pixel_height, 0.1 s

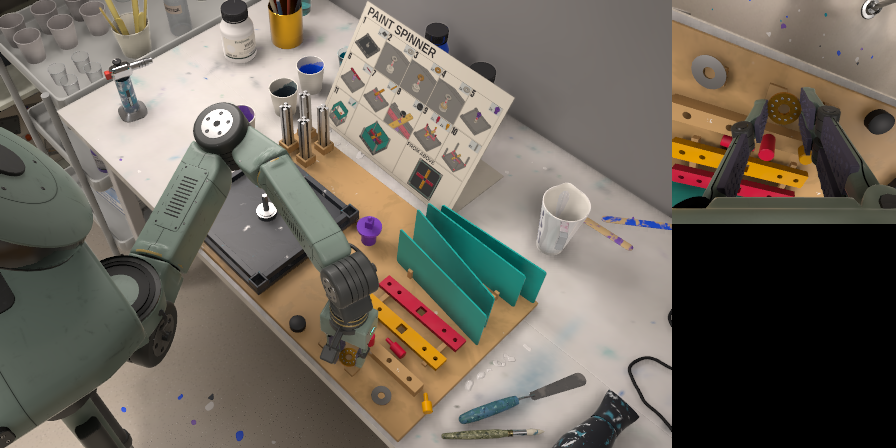R 15 1137 572, 0 100 0, -89 0 45, 32. Camera 1195, -1 80 61, 100 1 0

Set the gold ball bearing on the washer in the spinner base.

R337327077500500500492
